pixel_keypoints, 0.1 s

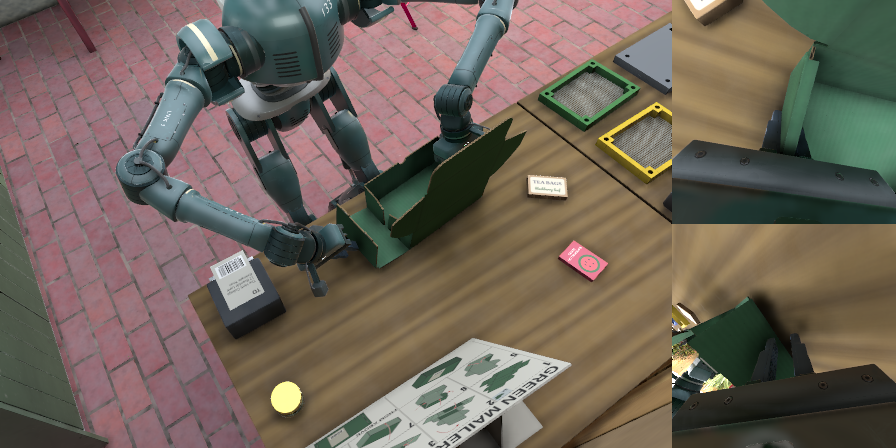R 25 55 1059, 57 7 82, -71 54 45, 20. L 300 -113 1152, 27 69 67, -79 55 -25, 9. Base. Camera 957, -9 -53 -84

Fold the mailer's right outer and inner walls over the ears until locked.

R479524488523512483504537492 L619375517621437517628431515 B500500500
